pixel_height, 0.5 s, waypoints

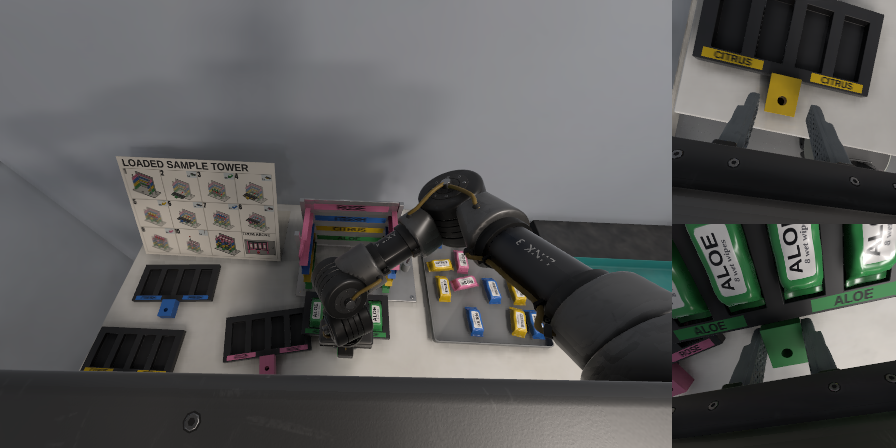R 22 723 139, 0 100 0, 100 0 -5, 36. L -511 718 31, 2 86 50, 100 0 -4, 50. Base. Head 1 56. Camera 771, 0 83 56, 100 0 0

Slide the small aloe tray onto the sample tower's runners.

R346297047501500500485 L105393047 B500500500
